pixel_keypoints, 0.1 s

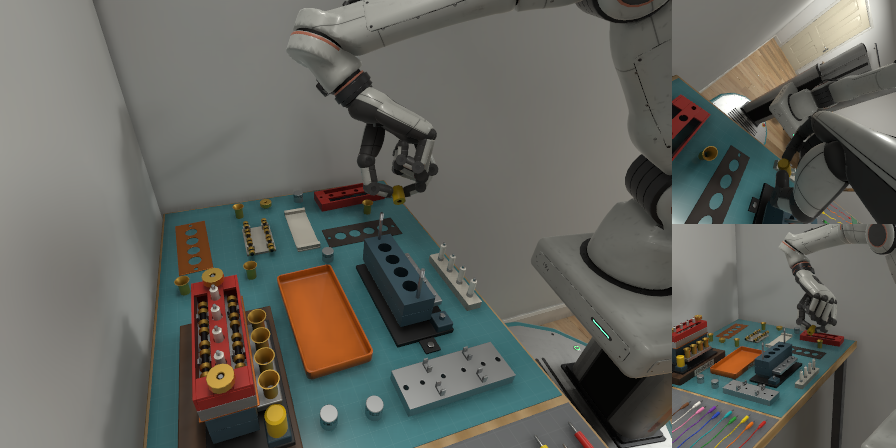R 113 -45 681, 4 97 23, 99 -7 11, 6, tips 24 47 154, 25 84 157, 9 64 89, -14 61 79, -31 60 72. Base. Camera 462, 1 -81 -59

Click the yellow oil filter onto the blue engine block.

R549356475540455517550453516t502510496i502490495m500500500r499500500l501499500 B500500500
